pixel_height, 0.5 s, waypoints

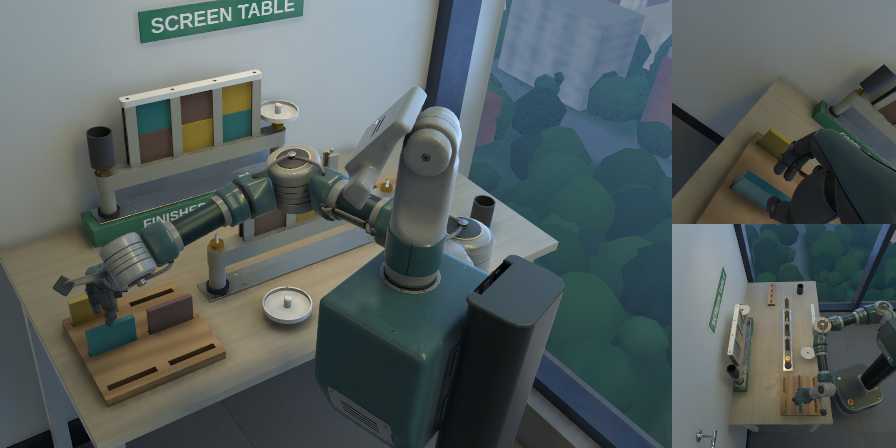R -355 958 1012, -2 100 1, -57 -2 82, 25, tips 15 27 124, 24 66 126, 6 67 125, -10 40 66, -21 39 60. Base. Camera 1073, 4 58 81, 100 -7 0

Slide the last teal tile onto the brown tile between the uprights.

R106323084500500500499t500501500i500498500m500499500r500500499l500500500 B500500500
